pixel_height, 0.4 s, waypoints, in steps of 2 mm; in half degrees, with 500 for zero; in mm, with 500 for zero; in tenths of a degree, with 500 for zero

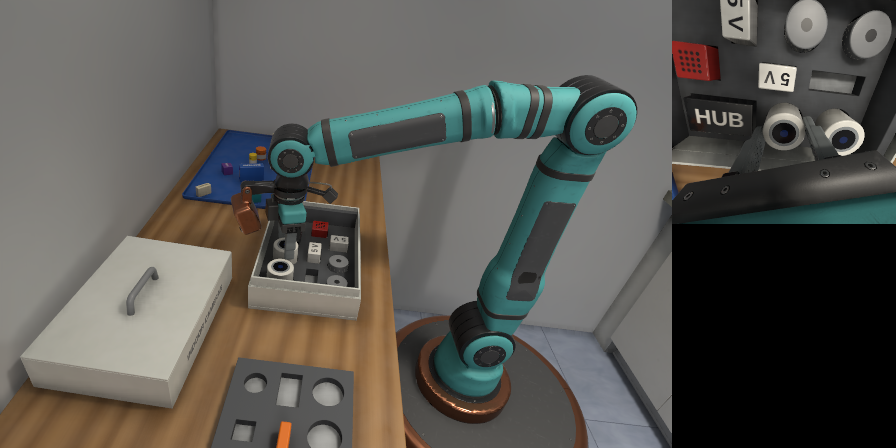R -43 559 735, 0 100 0, 30 0 -95, 53. Base. Camera 1442, 7 55 83, 99 -12 0

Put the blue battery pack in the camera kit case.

R285244442500501500515 B500500500
